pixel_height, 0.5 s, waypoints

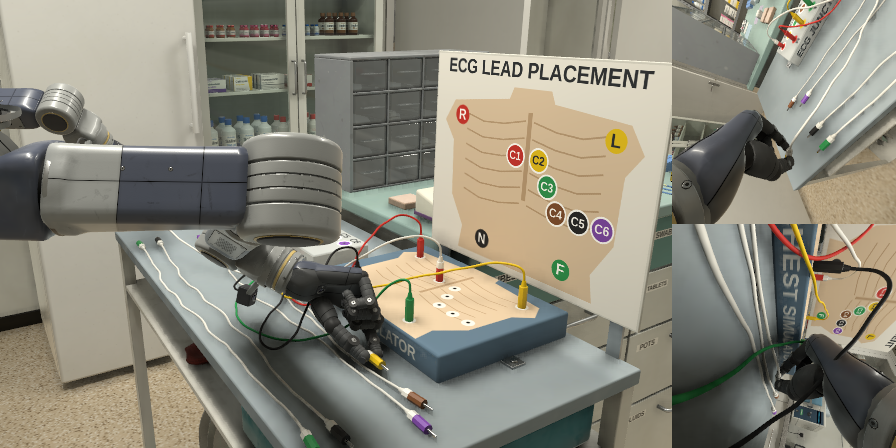R 38 400 705, 44 58 -68, 86 -5 51, 0, tips 13 36 125, 17 57 127, 7 44 66, -9 40 58, -21 40 53. L -402 340 1177, -17 93 31, -90 -2 -43, 1, tips 14 -35 124, 16 -58 125, 7 -44 68, -10 -41 60, -22 -40 54. Base. Camera 422, 0 31 95, 100 1 0

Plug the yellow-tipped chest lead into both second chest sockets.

R344339043511498508500t503510497i501489497m500501501r499501501l500500501 L129200091486503494499t500496499i500504499m500500500r500500500l501500500 B500500500
